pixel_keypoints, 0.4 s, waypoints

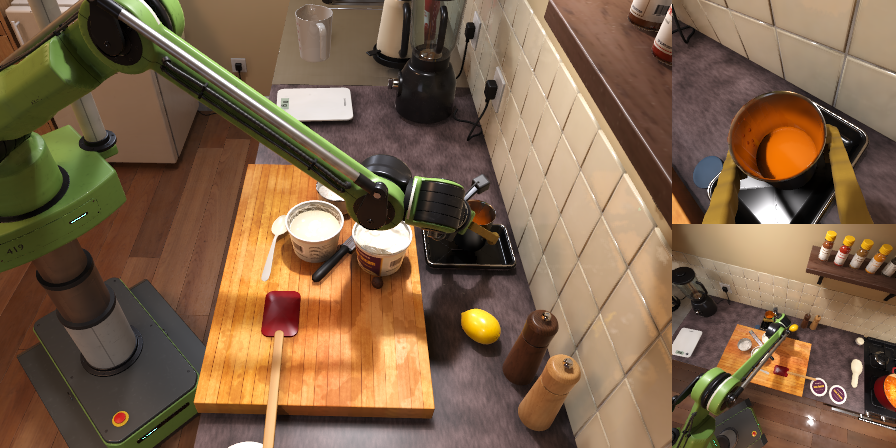R 286 7 1072, 46 15 88, 75 47 -47, 76. Camera 841, 0 -70 -71

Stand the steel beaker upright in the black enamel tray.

R619503516615501513651530517
